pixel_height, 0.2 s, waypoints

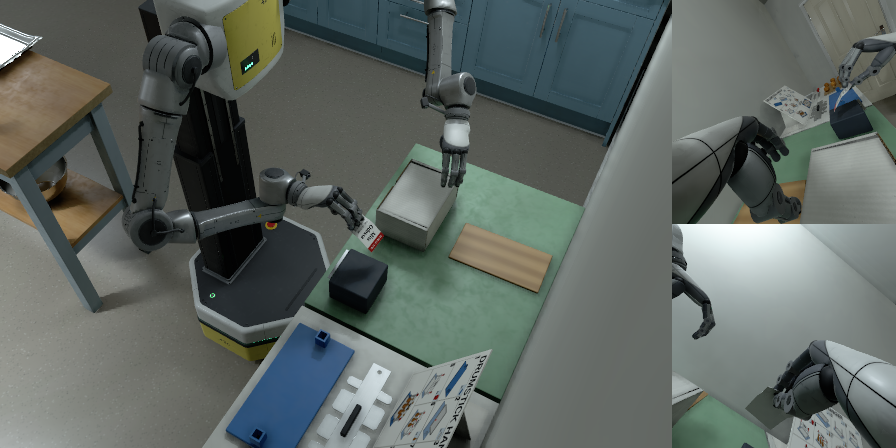R 36 1269 1018, 73 54 -42, 47 -84 -28, 0, tips 18 46 134, 25 58 135, 7 57 136, -11 52 130. L 276 1277 1172, -8 92 -38, 3 38 92, 60, tips 12 -13 134, 25 -88 135, 6 -89 135, -12 -89 132. Base. Camera 1449, -1 78 62, 100 1 0

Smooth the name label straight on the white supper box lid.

R372204182500500500500t500515494i498492497m499493496r499500500 L445175172501501501499t500501500i500500500m500500500r500500500
